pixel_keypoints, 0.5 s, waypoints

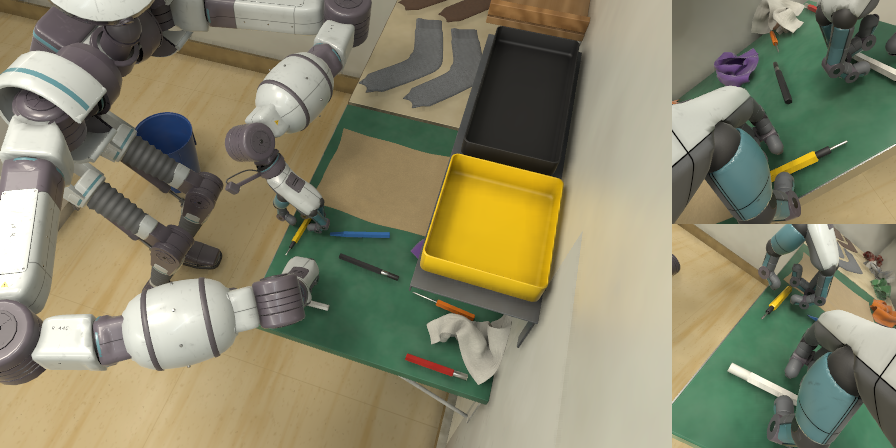R -78 164 1225, 2 57 82, 33 -78 53, 14, tips 24 34 133, 26 83 135, 9 54 93. L -79 4 1332, 1 57 82, -93 -29 21, 14, tips 24 -34 133, 26 -83 135, 9 -54 93. Base. Camera 1918, -1 -56 -83

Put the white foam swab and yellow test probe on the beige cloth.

R460575512461627510467603512t500500500i500500500m500500500 L463461511461504510472508511t500500500i500500500m500500500 B500500500
